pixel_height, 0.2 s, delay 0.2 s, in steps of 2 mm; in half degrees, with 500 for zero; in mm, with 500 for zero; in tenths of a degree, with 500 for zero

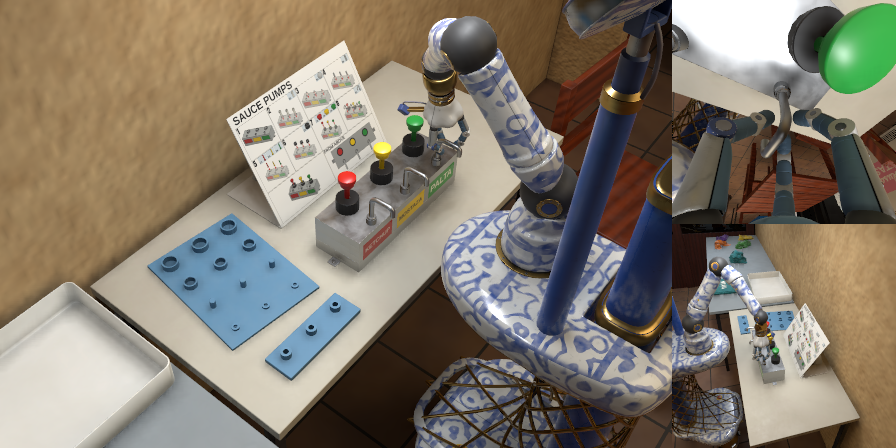R 248 1187 1406, 16 98 9, 63 -17 76, 25, tips 0 -21 147, 18 10 147, -18 10 146. Base. Camera 2153, -1 72 69, 100 1 0

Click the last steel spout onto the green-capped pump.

R442144480496499506501t500500500i501500500m500500500 B500500500
